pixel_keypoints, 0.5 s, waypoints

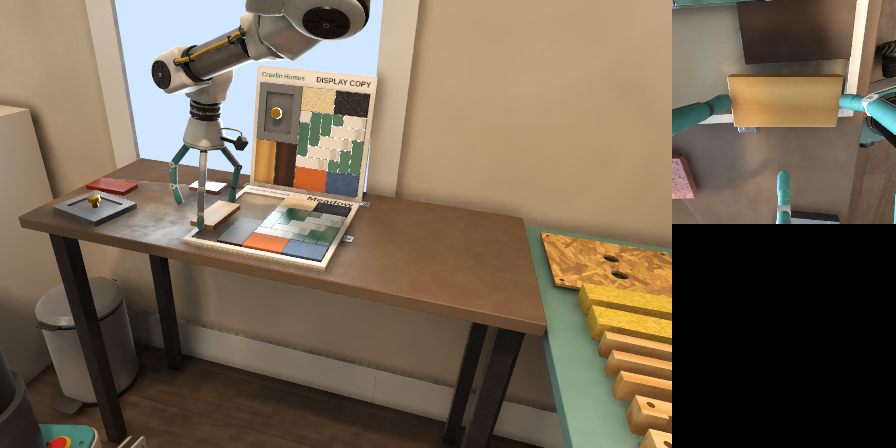R -288 -37 963, -17 85 49, -74 22 -63, 118, tips 0 -67 199, 60 36 200, -51 29 201. Base. Camera 477, 5 -88 -47

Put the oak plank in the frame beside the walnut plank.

R373399501396467497345486503t500507501i493491501m500500500 B500500500
